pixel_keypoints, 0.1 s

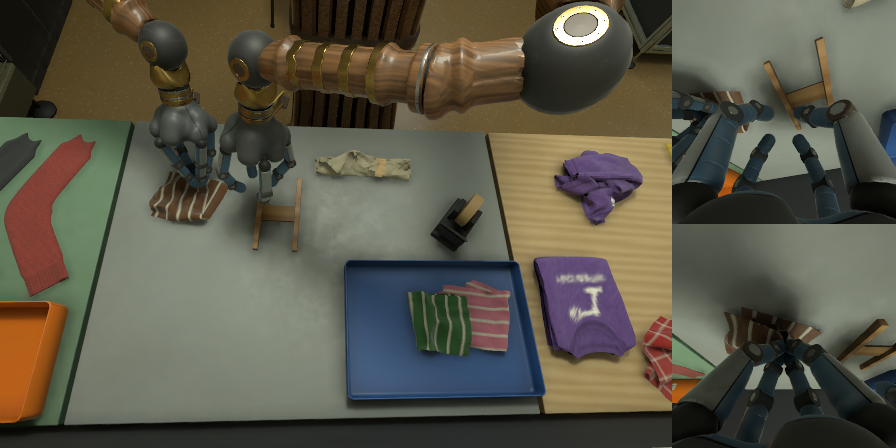R -324 -110 834, -4 76 65, 74 46 -49, 0, tips 0 -9 180, 11 2 182, 0 9 183, -9 0 183. L -172 -89 775, -17 58 80, 91 -22 35, 46, tips 0 33 179, 33 0 179, 0 -33 179, -33 0 179. Base. Camera 800, 7 -37 -93

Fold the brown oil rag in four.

R347357496358426497362431497t500528482i459498469m500456469r543500469 L420374500436433501404441499t500500500i500500500m500500500r501500501 B500500500
